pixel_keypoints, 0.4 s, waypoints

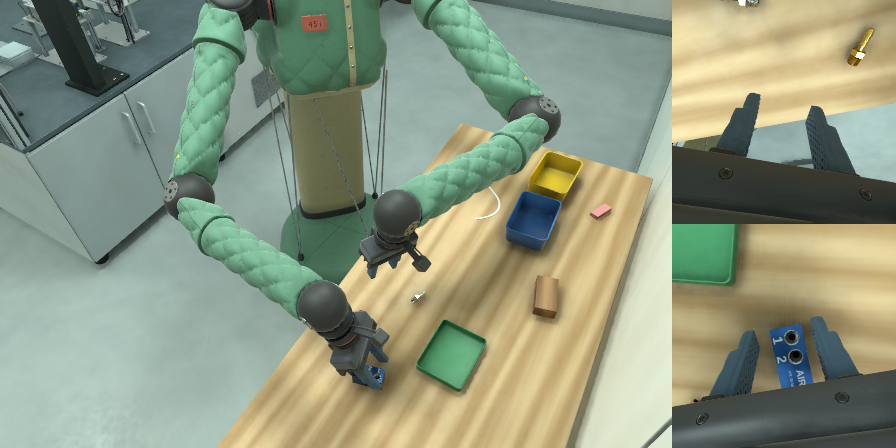R 82 286 993, 50 69 52, -30 71 -64, 48. L 101 94 1108, -5 55 84, -88 38 -30, 44. Camera 967, -7 -68 -73

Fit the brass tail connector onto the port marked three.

R512675519547703517538749518 L553520500534571501556555499
